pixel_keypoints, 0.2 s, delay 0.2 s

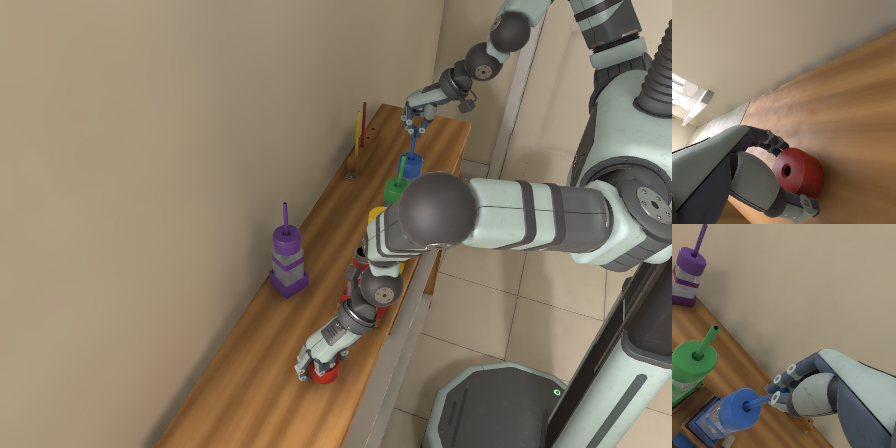R 169 -194 1162, -7 74 67, -92 -30 23, 0, tips 13 34 105, 20 44 106, 5 47 106, -8 35 51. L -22 248 981, -3 73 68, 88 -31 36, 62, tips 13 -2 105, 19 -77 106, 5 -77 105, -8 -34 56. Base. Camera 875, 2 -73 -68

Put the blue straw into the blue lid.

R588289504582367504573364504t499506498i500499500m500495497r500500500 L487645500508692501465722499t500500500i500500500m500500500r500500500 B500500500
